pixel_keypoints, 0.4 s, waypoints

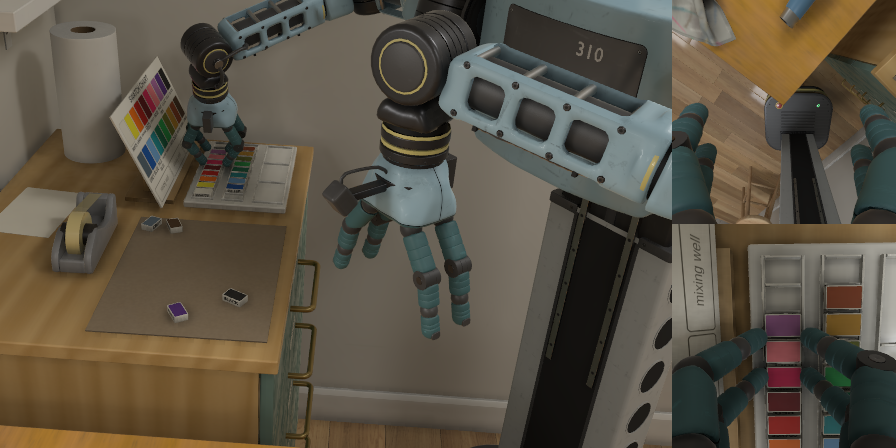R -216 -130 1441, -4 68 74, 100 7 -1, 25, tips 19 -20 131, 19 20 131, -19 21 131, -19 -21 131. L 60 56 757, -5 87 49, -59 -43 68, 112, tips 19 66 131, 19 -66 131, -19 -66 131, -19 66 131. Base. Camera 1446, 6 -87 -49

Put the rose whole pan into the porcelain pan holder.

R375315501364392501396395501t500493500i500507500m500506498r500495499 L574416500 B500500500
